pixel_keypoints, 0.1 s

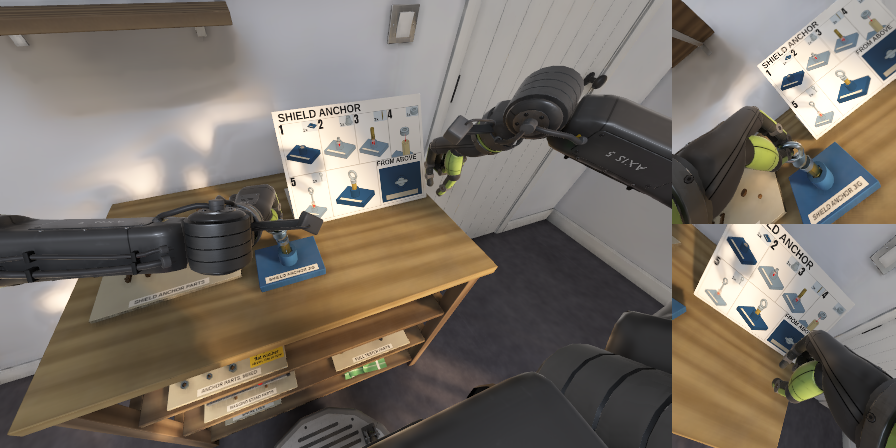R 208 -81 512, 0 70 72, -33 -68 66, 9, tips 15 30 124, 15 63 125, 7 44 74, -10 40 66, -21 39 60. L -124 -3 497, 2 39 92, 13 91 -39, 0, tips 16 -41 124, 24 -50 125, 6 -49 125, -10 -43 56, -22 -42 51. Base. Camera 498, 0 -70 -71

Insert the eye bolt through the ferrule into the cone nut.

R618357501t500500500i500500500m500500500r500500500l500500500 L422446517440498513440485513t500491497i498506498m500504498r500500500l501501501
